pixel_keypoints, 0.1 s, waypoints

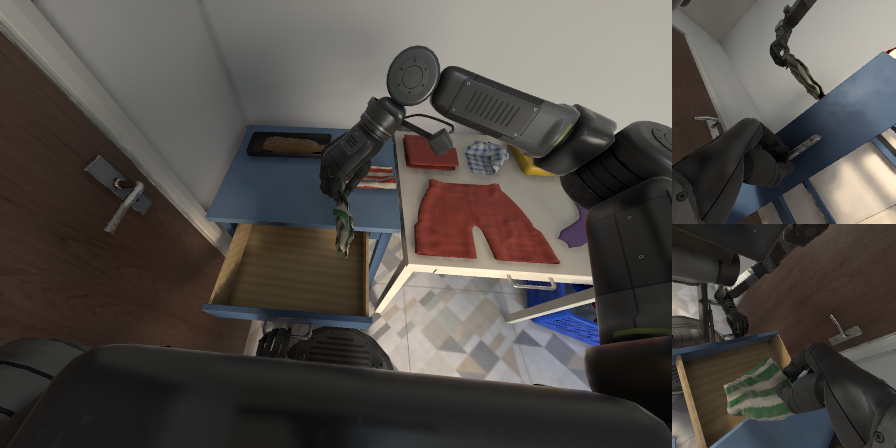R 17 -62 460, -5 47 88, -87 41 -27, 0, tips 15 44 122, 16 59 126, 4 56 125, -13 51 121, -28 54 109. L -136 303 621, 6 -50 86, -5 86 50, 0, tips 16 -42 124, 21 -50 125, 5 -47 123, -13 -50 122, -28 -54 108. Base. Head 5 55. Camera 1374, 0 -54 -84

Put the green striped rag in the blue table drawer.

R516414613514468586507472589t504527485i503478491m500491496r500501500l500500500 L436734495450667499450658492t504471485i498519491m500505497r501503499l501503499 B500500500 E500499
